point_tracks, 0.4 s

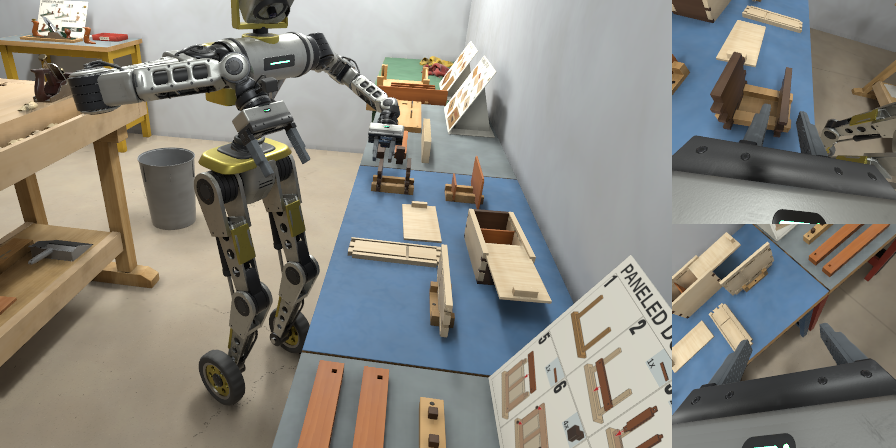R -99 -121 997, 47 88 1, -62 34 -71, 96. L 146 -210 1573, -17 84 -51, -98 -12 13, 37. Base. Camera 611, 4 -89 -46
0: (256.8, 109.3, 0.996)
1: (304.5, 155.4, 1.038)
2: (264.4, 170.1, 0.956)
10: (385.9, 127.9, 1.634)
11: (372.3, 155.4, 1.576)
12: (390.5, 157.2, 1.569)
base: (0.000, 0.000, 0.000)

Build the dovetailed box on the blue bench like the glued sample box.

0: (257.0, 109.3, 0.996)
1: (304.7, 155.3, 1.038)
2: (264.5, 170.0, 0.956)
10: (384.2, 140.7, 1.612)
11: (370.8, 170.6, 1.561)
12: (389.2, 172.4, 1.554)
